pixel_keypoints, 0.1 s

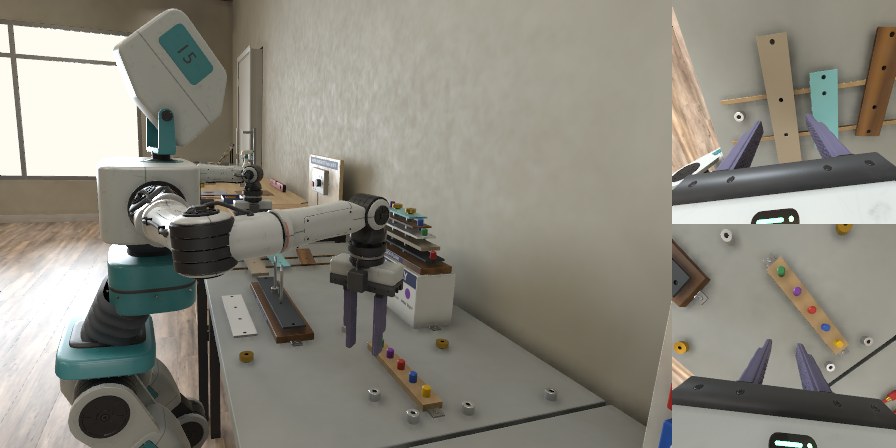R 53 229 867, -2 97 25, 86 14 -49, 45. L -298 80 1624, -3 98 20, 94 -4 33, 79. Base. Camera 477, 4 -98 -20

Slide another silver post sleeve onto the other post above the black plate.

R541607462521693456553706458 L416483500 B500500500
